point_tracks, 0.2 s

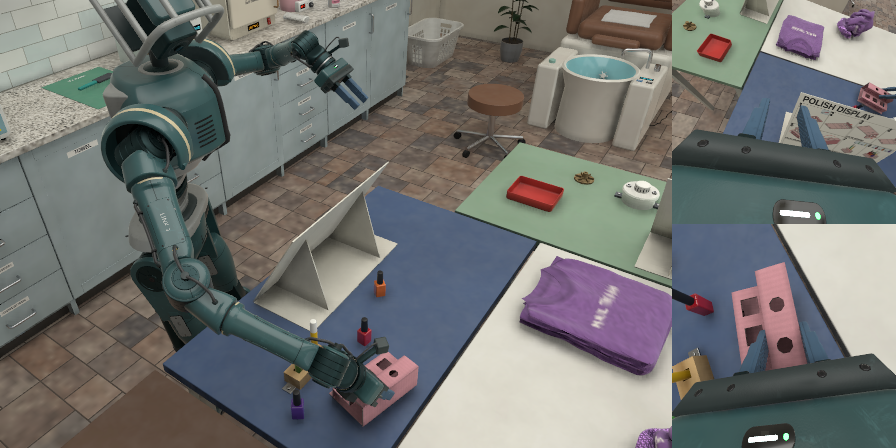R 90 337 1194, 50 39 77, 64 44 -63, 42. L 62 -334 1562, 70 71 3, -50 52 -69, 40. Base. Camera 1841, -2 -81 -59
0: (351.2, 374.6, 1.101)
1: (368.4, 376.3, 1.214)
2: (389.0, 395.0, 1.175)
10: (326.9, 67.8, 1.558)
11: (352.5, 104.0, 1.541)
12: (362.9, 95.8, 1.583)
base: (0.000, 0.000, 0.000)

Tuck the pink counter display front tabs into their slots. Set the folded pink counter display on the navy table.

0: (351.2, 376.3, 1.104)
1: (369.3, 378.7, 1.215)
2: (387.9, 395.6, 1.180)
